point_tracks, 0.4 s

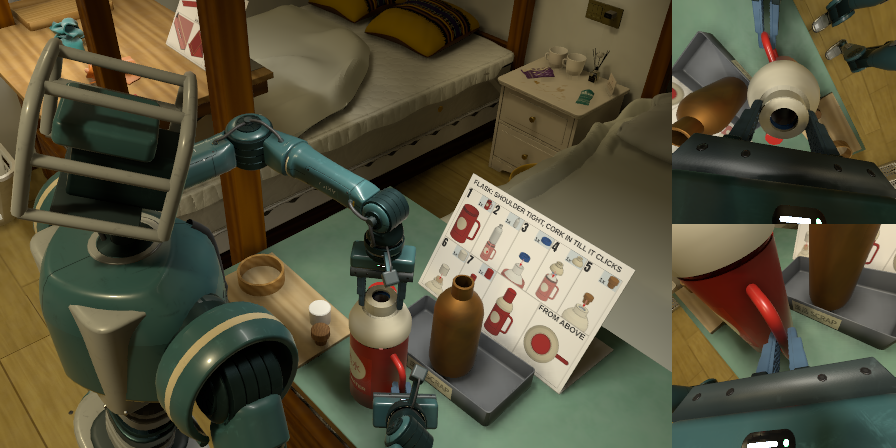R 124 312 1279, 4 -15 99, 100 2 -4, 12. L 83 140 1251, 0 78 63, -99 -10 13, 59. Base. Camera 1156, 0 -78 -63
0: (404.5, 415.5, 1.161)
1: (392.0, 387.8, 1.280)
2: (409.2, 388.3, 1.278)
10: (382.6, 249.9, 1.176)
11: (358.8, 296.5, 1.256)
12: (401.4, 301.2, 1.246)
base: (0.000, 0.000, 0.000)

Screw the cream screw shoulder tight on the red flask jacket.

0: (404.5, 415.7, 1.161)
1: (395.5, 388.4, 1.280)
2: (406.1, 388.7, 1.279)
10: (382.6, 249.7, 1.178)
11: (370.8, 287.8, 1.276)
12: (390.6, 310.7, 1.229)
